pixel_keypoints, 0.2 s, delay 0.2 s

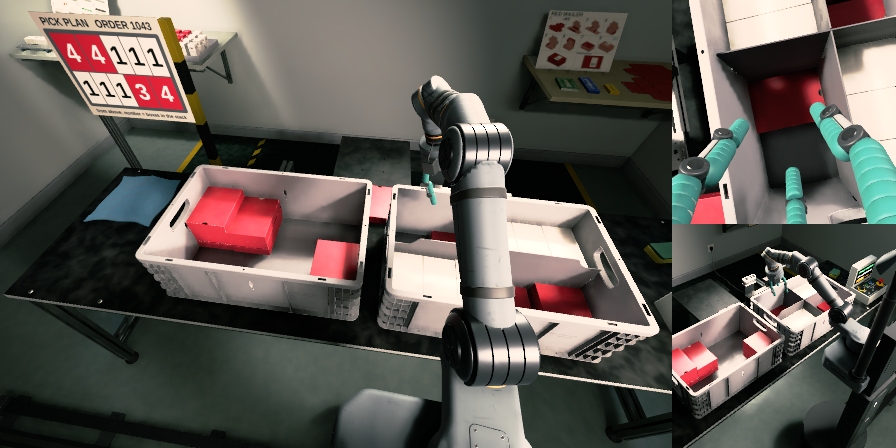R 319 -73 850, 37 65 66, 32 58 -75, 74. Base. Head 10 49. Camera 871, 0 -66 -75

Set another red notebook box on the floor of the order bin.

R600445576591476571609505582 B500500500
